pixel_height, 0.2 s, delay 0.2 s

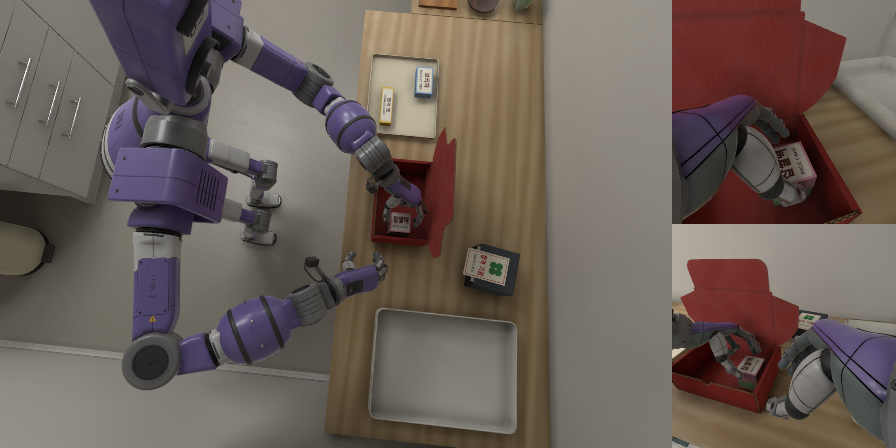R 70 890 100, 13 81 58, 99 -9 -10, 40, tips 15 19 125, 21 74 125, 4 74 126, -12 75 122. L 182 978 213, -5 85 -53, -99 0 10, 66, tips 15 -6 125, 24 -87 125, 6 -87 125, -10 -40 66. Base. Camera 1058, 0 98 20, 100 0 0

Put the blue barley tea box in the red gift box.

R363255168500500500501t500500500i500501500m500500500r500501500 L403187112500500500498t500499500i500501500m500501500r500500500
